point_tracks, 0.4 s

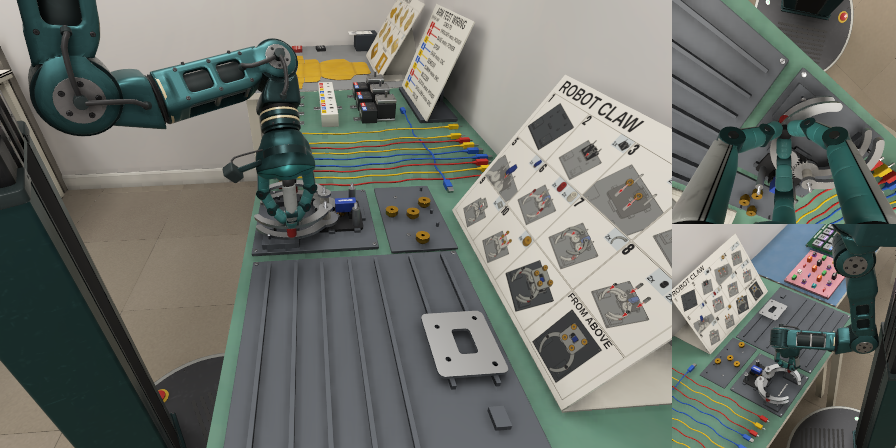R -79 -12 683, 2 81 58, -20 -57 80, 8, tips 0 -11 151, 12 7 151, -11 6 151. Base. Camera 446, -2 -81 -58
0: (283.1, 152.6, 0.613)
1: (290.5, 220.6, 0.671)
2: (288.7, 211.7, 0.694)
3: (0.000, -0.011, 0.151)
4: (0.012, 0.007, 0.151)
5: (-0.011, 0.006, 0.151)
base: (0.000, 0.000, 0.000)

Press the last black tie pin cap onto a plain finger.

0: (282.8, 155.3, 0.615)
1: (290.7, 224.6, 0.670)
2: (288.3, 212.2, 0.700)
3: (0.000, 0.011, 0.137)
4: (-0.019, -0.010, 0.127)
5: (0.018, -0.008, 0.129)
